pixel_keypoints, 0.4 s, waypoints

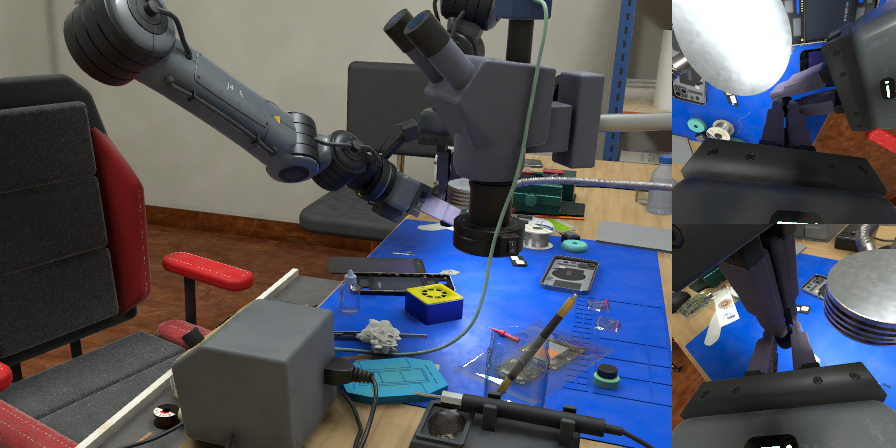R 169 -19 1188, 81 34 48, 40 27 -87, 22. L 175 -52 1180, -1 96 29, -96 -10 28, 8. Base. Camera 1160, 2 -96 -29

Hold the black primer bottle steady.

R548439500597475506616489495 L616333500605448499617450501 B500500500
